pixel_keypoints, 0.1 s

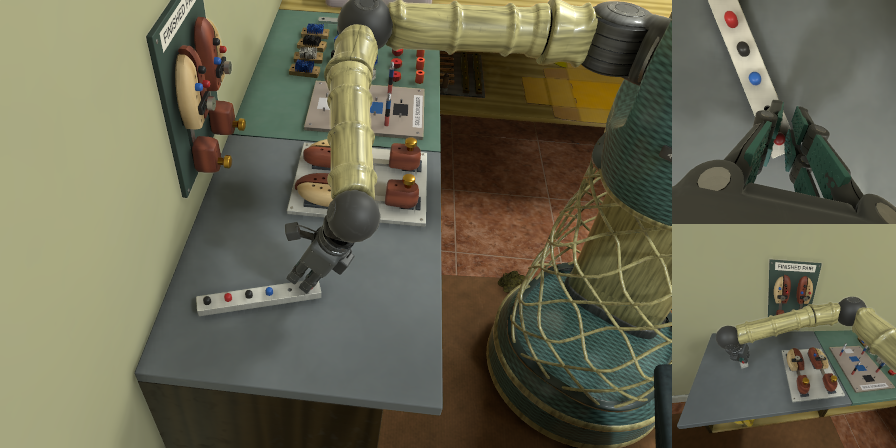R -62 101 1173, -40 49 77, 44 -64 63, 14. Base. Camera 953, 2 -70 -71

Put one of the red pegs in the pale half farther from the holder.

R491526492464575497469565489 B500500500
